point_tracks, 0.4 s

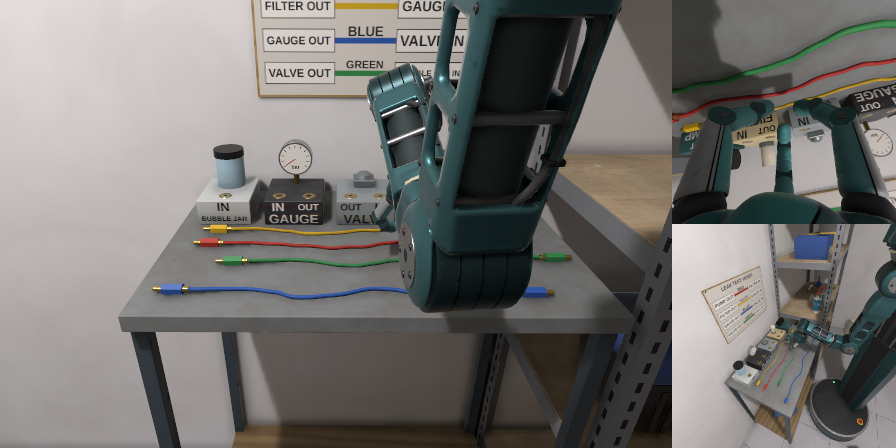R 113 -3 739, -6 47 88, -73 -63 28, 27, tips 0 -22 152, 19 11 152, -19 11 152. Base. Camera 384, 0 -90 -45
0: (421.2, 180.4, 0.634)
1: (415.4, 230.2, 0.732)
2: (393.1, 212.2, 0.746)
3: (0.000, -0.022, 0.152)
4: (0.019, 0.011, 0.152)
5: (-0.019, 0.011, 0.152)
base: (0.000, 0.000, 0.000)

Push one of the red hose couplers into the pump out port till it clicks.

0: (445.1, 164.0, 0.655)
1: (452.5, 219.1, 0.742)
2: (424.1, 212.5, 0.756)
3: (0.000, -0.023, 0.153)
